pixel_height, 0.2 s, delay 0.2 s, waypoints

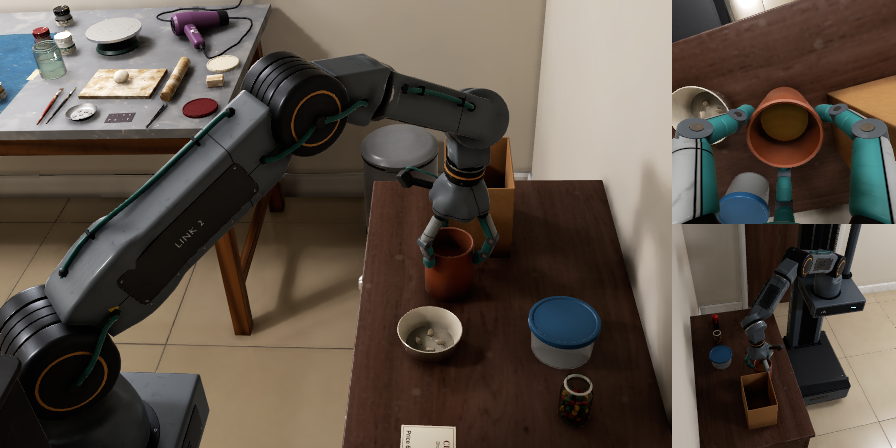R 120 833 988, -12 99 5, 78 7 62, 73, tips 0 -45 146, 40 23 146, -37 22 146. Camera 921, -5 61 79, 100 8 0

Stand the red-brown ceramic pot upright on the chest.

R449248087501500501514t500490500i508505500m491505500
